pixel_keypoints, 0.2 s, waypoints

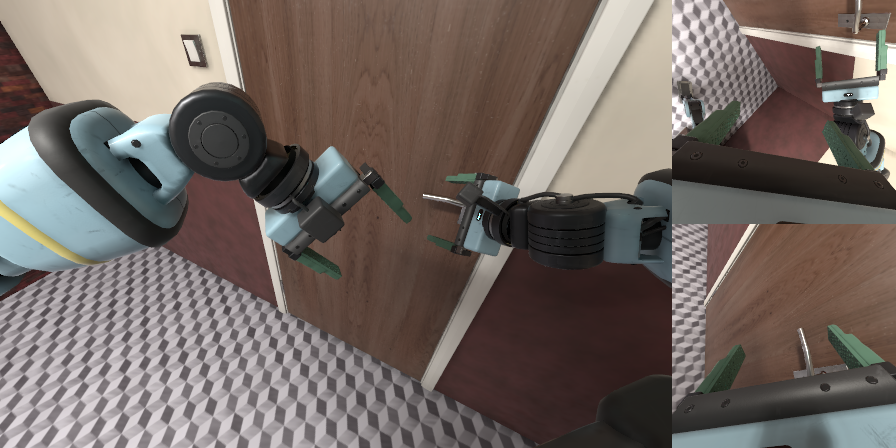R 212 -28 504, -29 -18 94, 27 -96 -10, 110. L 39 24 339, 65 50 57, 72 -64 -26, 110. Camera 1353, 0 -79 -61

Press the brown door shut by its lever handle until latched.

done
